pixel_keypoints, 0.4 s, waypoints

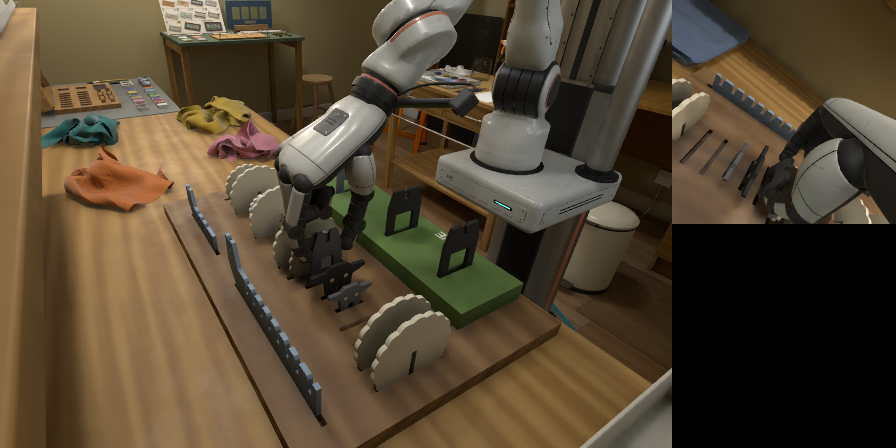R -14 28 565, -3 85 52, -85 25 -46, 24, tips 21 34 176, 21 98 178, 9 61 96, -14 57 86, -30 57 77. Camera 405, 3 -85 -52

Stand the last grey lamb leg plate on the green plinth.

R492307468499440466480447477t502519495i502482495m500501494r499501494l500501496
